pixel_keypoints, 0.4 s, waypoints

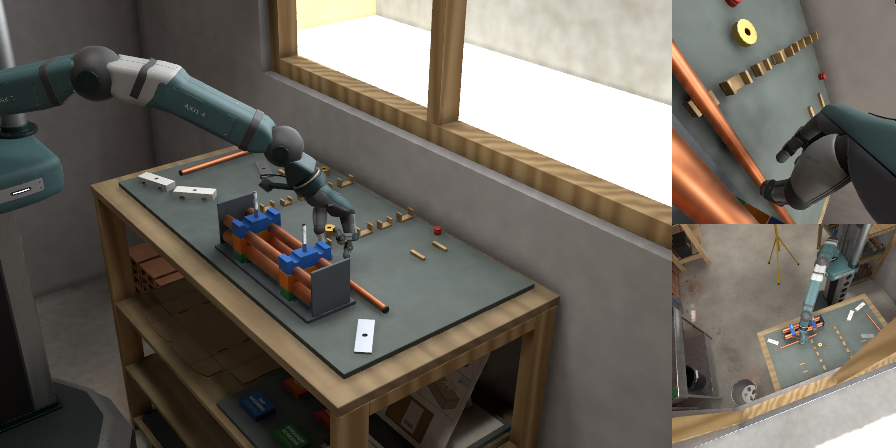R 4 56 1567, 9 100 0, 80 -7 60, 15, tips 15 25 125, 15 67 126, 7 44 74. Base. Camera 853, -1 -88 -47

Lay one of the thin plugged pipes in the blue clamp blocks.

R494457502494549503506547500t500503499i500499500m500500500
